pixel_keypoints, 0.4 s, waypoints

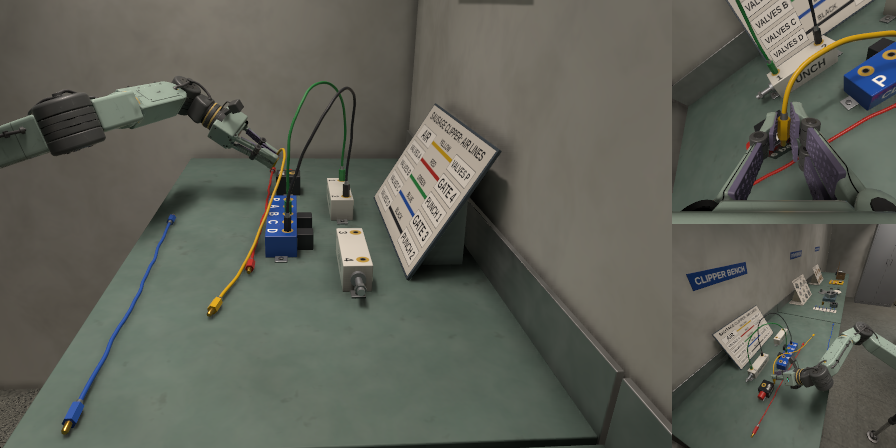R -157 -166 1309, 82 54 17, -32 70 -64, 14. Base. Camera 452, 2 -93 -38

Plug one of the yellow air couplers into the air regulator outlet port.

R393368504442385507441391512 B500500500
